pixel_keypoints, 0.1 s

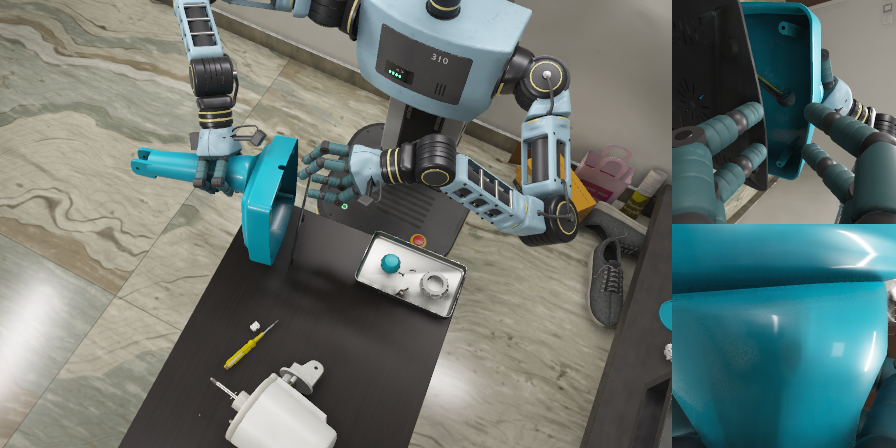R -206 -47 1172, 5 95 29, -26 30 -92, 18, tips 19 -18 110, 19 16 108, -19 10 106, -19 -9 106. L -41 -84 1117, -93 9 36, -33 -64 -69, 29, tips 19 22 131, 19 -23 131, -19 -22 131, -19 22 131. Camera 1157, 5 -47 -88

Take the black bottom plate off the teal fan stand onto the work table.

R375367510388460501382465513t500508496i500484484m500488488r500513487 L540416500472414502481440498t500500500i500501500m500500500r500500500
